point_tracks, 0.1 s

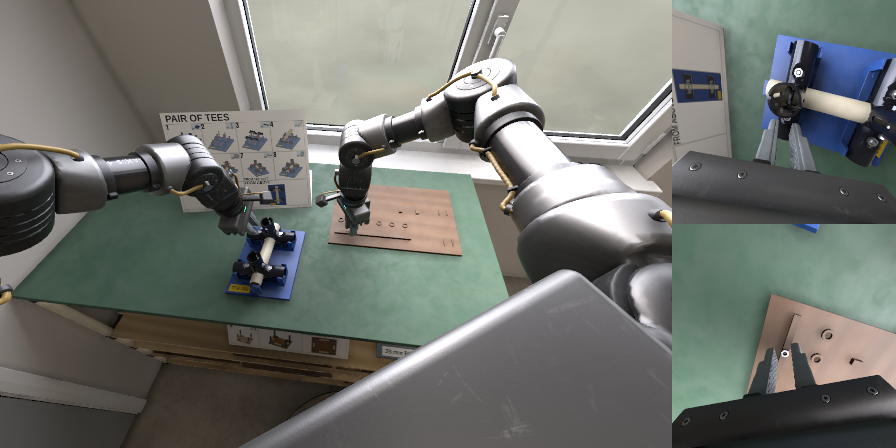R 45 13 785, 0 63 77, -40 -71 58, 20. L -227 9 726, 11 42 90, -12 91 -41, 16. Base. Camera 655, 0 -63 -77
0: (352.2, 198.9, 0.692)
1: (353.1, 232.4, 0.773)
2: (347.1, 222.6, 0.796)
10: (231.7, 205.0, 0.618)
11: (250.5, 232.2, 0.719)
12: (253.7, 220.1, 0.734)
base: (0.000, 0.000, 0.000)

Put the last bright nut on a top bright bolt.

0: (352.3, 201.2, 0.699)
1: (353.1, 234.2, 0.780)
2: (347.2, 224.4, 0.803)
10: (234.0, 205.7, 0.621)
11: (252.4, 232.7, 0.722)
12: (255.6, 220.6, 0.737)
